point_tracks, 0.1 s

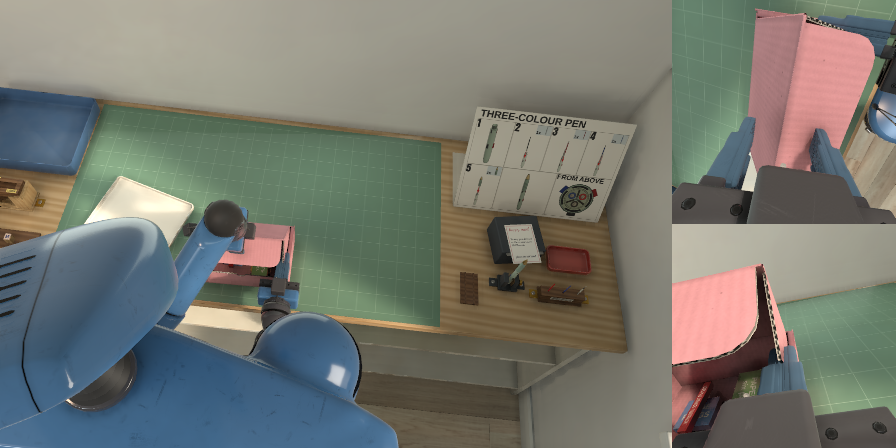R -129 87 1403, 8 -83 55, 99 11 1, 2. L -226 29 1323, -3 18 98, -10 98 -18, 57. Base. Camera 1381, 6 -47 -88
0: (276.4, 301.6, 1.336)
1: (278.8, 257.6, 1.403)
2: (287.7, 258.5, 1.403)
10: (231.1, 226.7, 1.205)
11: (236.6, 251.7, 1.316)
12: (241.0, 219.4, 1.330)
base: (0.000, 0.000, 0.000)

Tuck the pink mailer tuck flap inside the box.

0: (276.3, 301.3, 1.335)
1: (279.1, 257.3, 1.402)
2: (287.1, 258.1, 1.402)
10: (233.0, 221.8, 1.227)
11: (237.4, 250.1, 1.334)
12: (242.1, 218.5, 1.353)
